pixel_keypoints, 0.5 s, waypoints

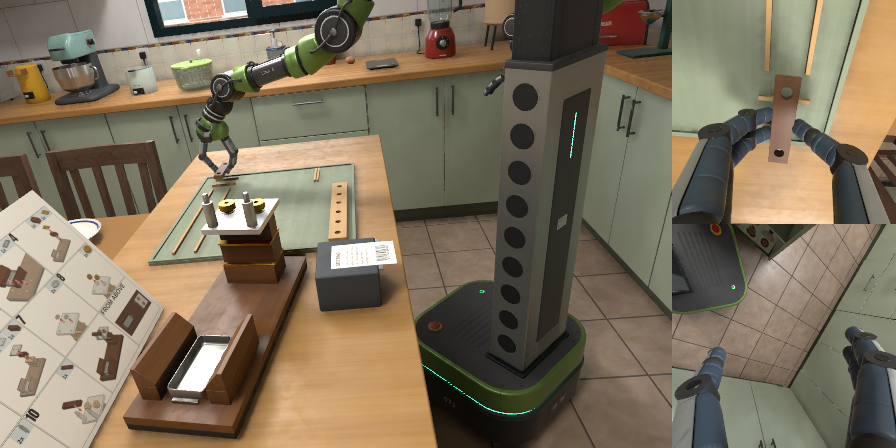R 543 -385 1499, -14 66 74, -58 -66 48, 126, tips 0 -75 146, 12 74 147, -12 74 147. L -336 -165 1377, 11 88 46, -99 9 7, 19, tips 0 17 145, 12 -19 147, -12 -20 146. Base. Camera 1386, -11 -87 -47

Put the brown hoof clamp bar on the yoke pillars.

R684268500i500500500m500500500 L366293368373365372382362377t500488496i500512496m500510496 B500500500
